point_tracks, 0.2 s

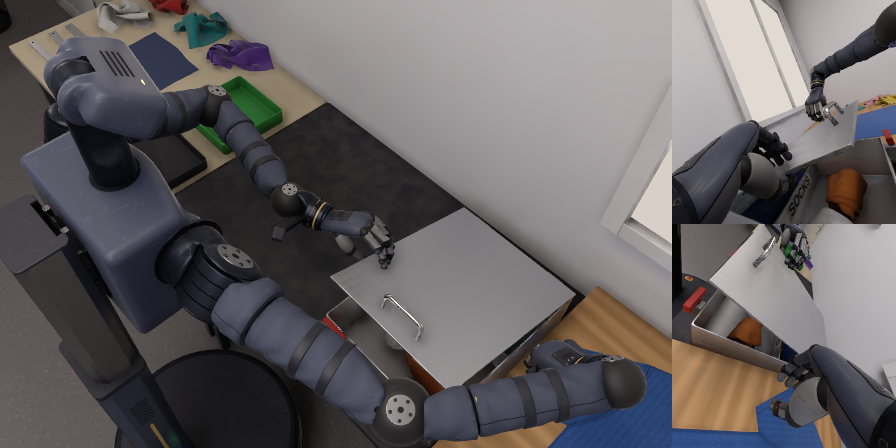R 362 282 1102, 10 64 76, -40 -68 62, 24, tips 15 27 124, 21 67 125, 4 66 125, -13 67 122, -27 69 109. L 82 79 1256, 57 78 24, -71 32 62, 17, tips 14 -30 125, 21 -62 125, 4 -63 126, -12 -62 122, -28 -65 109. Base. Camera 2062, -1 -61 -79
0: (554.1, 351.5, 1.010)
1: (550.6, 395.4, 1.088)
2: (535.3, 374.1, 1.115)
3: (0.015, 0.027, 0.124)
4: (0.021, 0.067, 0.125)
5: (0.004, 0.066, 0.125)
6: (-0.013, 0.067, 0.122)
7: (-0.027, 0.069, 0.109)
10: (342.1, 215.1, 1.226)
11: (369.4, 265.3, 1.267)
12: (383.5, 260.0, 1.244)
13: (0.014, -0.030, 0.125)
14: (0.021, -0.062, 0.125)
15: (0.004, -0.063, 0.126)
16: (-0.012, -0.062, 0.122)
17: (-0.028, -0.065, 0.109)
base: (0.000, 0.000, 0.000)

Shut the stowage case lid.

0: (554.0, 351.9, 1.010)
1: (550.5, 395.7, 1.088)
2: (535.2, 374.5, 1.115)
4: (0.021, 0.066, 0.125)
6: (-0.013, 0.066, 0.122)
10: (334.7, 228.0, 1.236)
11: (366.6, 274.6, 1.274)
12: (374.5, 271.9, 1.259)
13: (0.016, -0.033, 0.124)
14: (0.021, -0.061, 0.125)
15: (0.004, -0.061, 0.125)
17: (-0.027, -0.064, 0.109)
